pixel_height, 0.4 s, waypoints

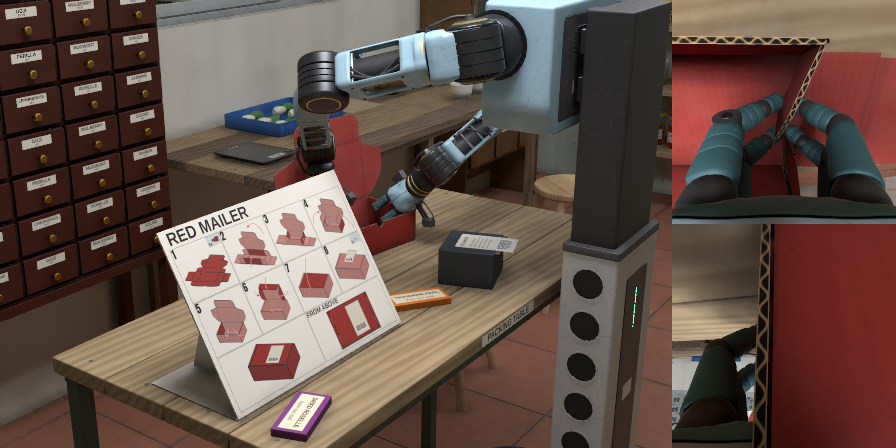R 99 707 2065, -50 70 52, -72 0 -69, 5, tips 18 -12 129, 19 9 127, -19 9 128, -19 -12 128. L -23 719 1908, 10 99 -11, -72 0 -69, 0, tips 19 9 131, 19 -7 131, -19 -6 130, -19 8 130. Base. Camera 739, 0 33 94, 100 1 0

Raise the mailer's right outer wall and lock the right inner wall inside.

R383215034505501504495t500506498i500495498m500490495r500512495 L324239038512501511525t500512500i500487500m500486501r500514501
